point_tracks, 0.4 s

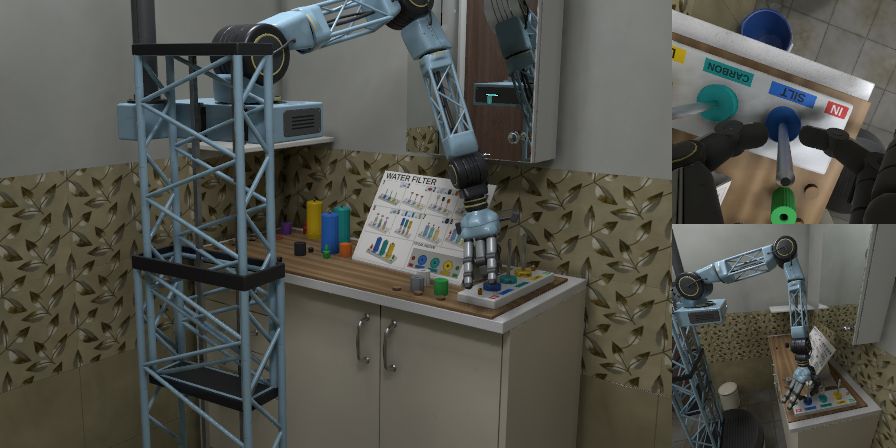R 405 132 2087, 25 97 9, -40 18 -90, 30, tips 0 -28 158, 30 124 158, 0 25 160, -30 124 158. Base. Camera 1493, 0 -98 -20
0: (481.1, 229.2, 2.077)
1: (494.1, 271.7, 2.110)
2: (489.6, 276.3, 2.064)
3: (0.000, -0.028, 0.158)
4: (0.030, 0.124, 0.158)
5: (0.000, 0.025, 0.160)
6: (-0.030, 0.124, 0.158)
base: (0.000, 0.000, 0.000)

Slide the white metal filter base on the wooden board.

0: (480.9, 231.9, 2.078)
1: (494.0, 274.3, 2.111)
2: (489.6, 279.0, 2.066)
4: (0.030, 0.125, 0.157)
6: (-0.030, 0.126, 0.157)
